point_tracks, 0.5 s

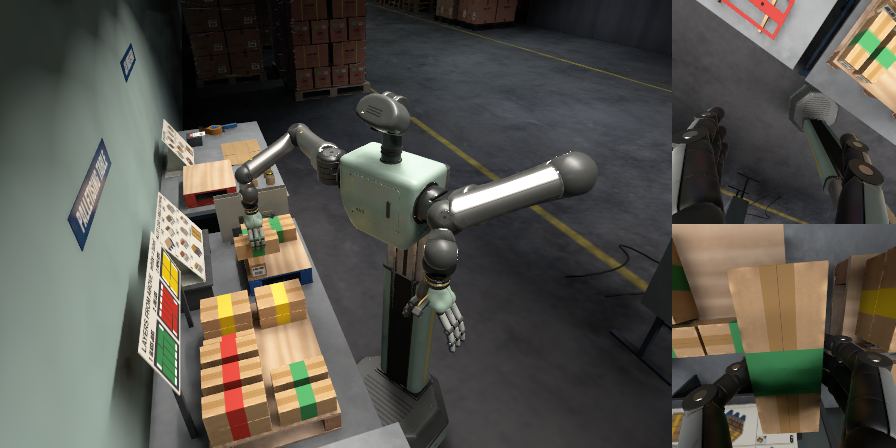R -347 71 1854, 4 84 55, 29 51 -81, 66, tips 0 -41 145, 23 43 147, 0 43 147, -23 43 147. L 240 258 1073, 3 83 55, -72 -36 59, 126, tips 0 76 145, 23 -74 147, 0 -74 147, -23 -74 147. Base. Camera 1364, -3 -84 -55
0: (251.5, 216.1, 1.789)
1: (254.2, 234.1, 1.889)
2: (257.0, 244.8, 1.819)
3: (0.000, -0.041, 0.145)
4: (0.023, 0.043, 0.147)
5: (0.000, 0.043, 0.147)
6: (-0.023, 0.043, 0.147)
10: (434.7, 289.5, 1.007)
11: (406.5, 311.1, 1.116)
12: (456.0, 340.2, 1.030)
13: (0.000, 0.076, 0.145)
14: (0.023, -0.074, 0.147)
15: (0.000, -0.074, 0.147)
16: (-0.023, -0.074, 0.147)
base: (0.000, 0.000, 0.000)

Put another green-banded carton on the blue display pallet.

0: (268.6, 202.5, 1.911)
1: (270.5, 220.8, 2.006)
2: (273.2, 228.8, 1.948)
3: (0.000, -0.020, 0.141)
4: (0.023, 0.030, 0.145)
5: (0.000, 0.030, 0.145)
6: (-0.023, 0.030, 0.146)
10: (435.0, 289.7, 1.007)
11: (406.6, 311.2, 1.116)
12: (456.2, 340.4, 1.030)
